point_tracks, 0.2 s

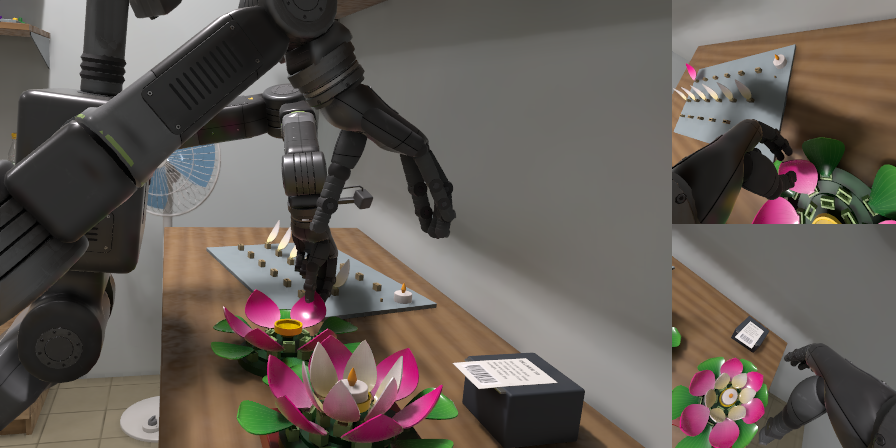R 41 -2 623, -7 98 21, 97 1 26, 96, tips 15 -12 123, 21 106 124, 4 106 125, -13 107 122, -28 104 102. L -38 125 1083, -18 98 -8, -33 -14 -93, 22, tips 15 -29 124, 24 -65 125, 6 -65 125, -10 -41 64, -22 -40 58. Base. Camera 425, 6 -98 -21
0: (385.6, 100.1, 0.598)
1: (320.0, 220.3, 0.608)
2: (429.0, 221.6, 0.638)
3: (0.015, -0.012, 0.123)
4: (0.021, 0.106, 0.124)
5: (0.004, 0.106, 0.125)
6: (-0.013, 0.107, 0.122)
7: (-0.028, 0.104, 0.102)
10: (325.6, 227.4, 1.093)
11: (309.1, 294.1, 1.063)
12: (317.6, 294.8, 1.102)
13: (0.015, -0.029, 0.124)
14: (0.024, -0.065, 0.125)
15: (0.006, -0.065, 0.125)
16: (-0.010, -0.041, 0.064)
17: (-0.022, -0.040, 0.058)
base: (0.000, 0.000, 0.000)

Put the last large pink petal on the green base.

0: (385.4, 100.1, 0.598)
1: (319.8, 220.2, 0.608)
2: (428.9, 221.6, 0.638)
10: (327.3, 214.8, 1.093)
11: (310.8, 281.1, 1.064)
12: (319.3, 282.3, 1.103)
13: (0.015, -0.028, 0.124)
15: (0.006, -0.066, 0.125)
16: (-0.010, -0.041, 0.065)
17: (-0.021, -0.040, 0.059)
